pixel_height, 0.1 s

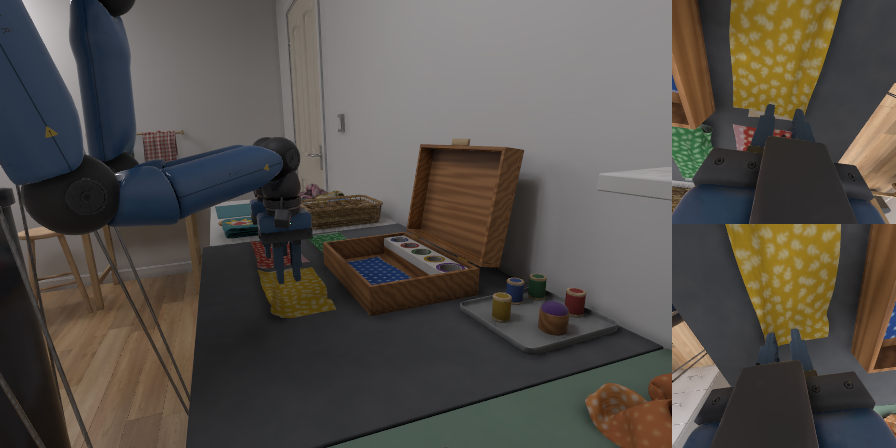R -103 265 685, 0 100 0, 95 0 30, 21. L -152 265 842, 0 100 0, -95 0 -30, 27. Base. Camera 332, -1 24 97, 100 4 0

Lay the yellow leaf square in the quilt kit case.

R277283051500500500500 L266258051500500500503 B500500500
